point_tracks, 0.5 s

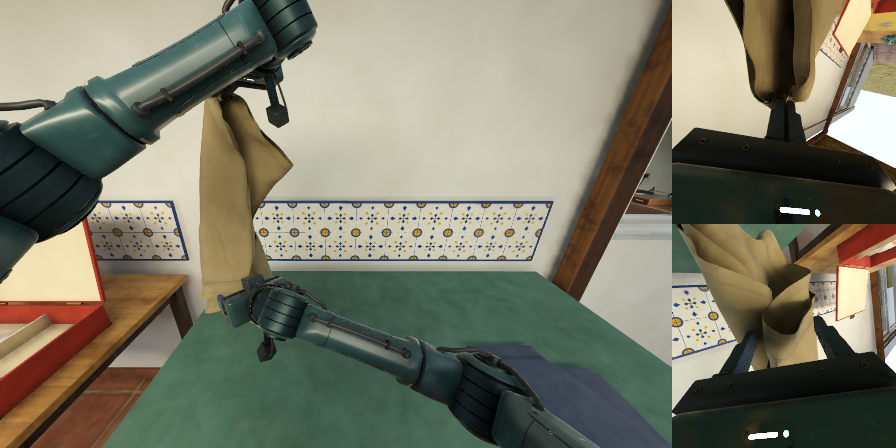R -207 149 507, -62 8 78, -75 23 -62, 78. L -207 -238 404, -71 -3 70, -68 28 -68, 3. Base. Head 0 22. Camera 1420, 0 -93 -38
0: (261.6, 300.6, 0.413)
1: (262.8, 281.7, 0.537)
2: (218.0, 300.2, 0.476)
10: (247.8, 55.1, 0.320)
11: (211.0, 87.3, 0.396)
12: (224.2, 88.9, 0.412)
base: (0.000, 0.000, 0.000)
head: (0.002, 0.386)

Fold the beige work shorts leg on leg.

0: (260.8, 300.5, 0.416)
1: (262.2, 281.7, 0.540)
2: (217.6, 300.0, 0.479)
10: (248.0, 54.8, 0.319)
11: (211.8, 86.9, 0.396)
12: (223.4, 88.3, 0.410)
head: (0.002, 0.389)
